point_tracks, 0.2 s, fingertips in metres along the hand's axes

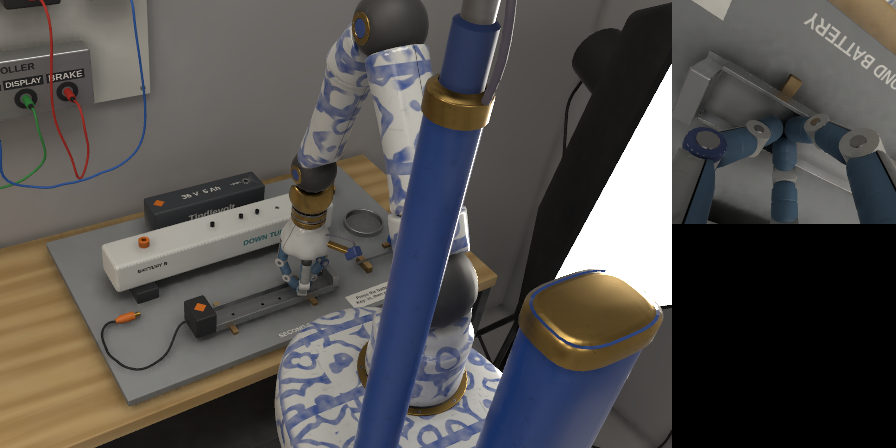R -64 110 1378, -11 79 61, -81 28 -52, 3, tips 0 -10 146, 8 5 146, -8 5 146. Base. Camera 1797, 11 -78 -61
0: (305.7, 231.9, 1.305)
1: (305.2, 281.5, 1.384)
2: (294.5, 285.7, 1.372)
3 thumb: (0.000, -0.010, 0.146)
4 index: (0.008, 0.005, 0.146)
5 middle: (-0.008, 0.005, 0.146)
base: (0.000, 0.000, 0.000)

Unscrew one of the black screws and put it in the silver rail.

0: (305.6, 232.6, 1.306)
1: (304.4, 282.4, 1.384)
2: (295.2, 286.0, 1.373)
3 thumb: (0.000, -0.004, 0.144)
4 index: (0.003, 0.001, 0.143)
5 middle: (-0.003, 0.001, 0.143)
